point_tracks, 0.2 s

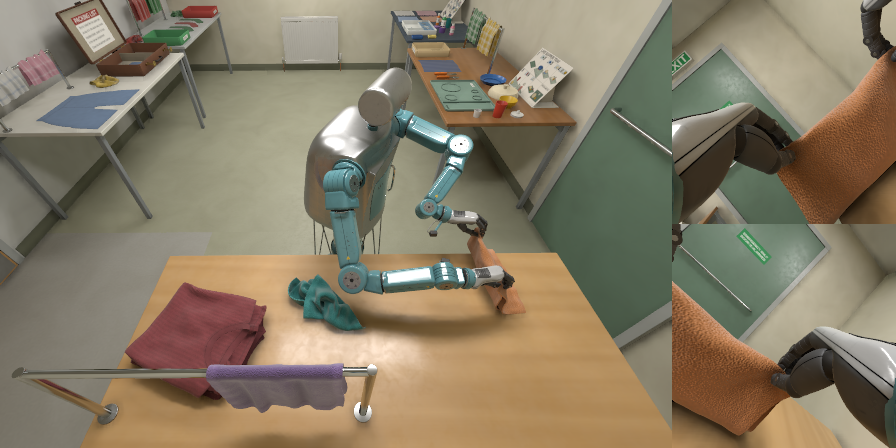R 539 199 1000, 67 51 54, 74 -47 -48, 0, tips 17 41 123, 20 57 125, 4 56 124. L 537 37 1155, 66 61 43, -72 36 59, 1, tips 15 -42 122, 21 -58 125, 4 -58 125. Base. Camera 1793, -1 -70 -72
0: (484.8, 268.0, 0.936)
1: (496.8, 285.0, 1.005)
2: (503.0, 282.7, 0.995)
3: (0.017, 0.041, 0.123)
4: (0.020, 0.057, 0.125)
5: (0.004, 0.056, 0.124)
10: (461.9, 212.9, 1.103)
11: (474.4, 233.7, 1.162)
12: (480.0, 231.7, 1.149)
13: (0.015, -0.042, 0.122)
14: (0.021, -0.058, 0.125)
15: (0.004, -0.058, 0.125)
base: (0.000, 0.000, 0.000)

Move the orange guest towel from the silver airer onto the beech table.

0: (478.5, 270.9, 0.947)
1: (491.2, 287.5, 1.015)
2: (497.1, 285.2, 1.006)
3: (0.017, 0.056, 0.117)
4: (0.020, 0.045, 0.120)
5: (0.005, 0.053, 0.123)
10: (456.7, 216.0, 1.116)
11: (469.8, 236.5, 1.173)
12: (474.9, 234.7, 1.161)
13: (0.017, -0.056, 0.117)
14: (0.020, -0.046, 0.121)
15: (0.005, -0.053, 0.123)
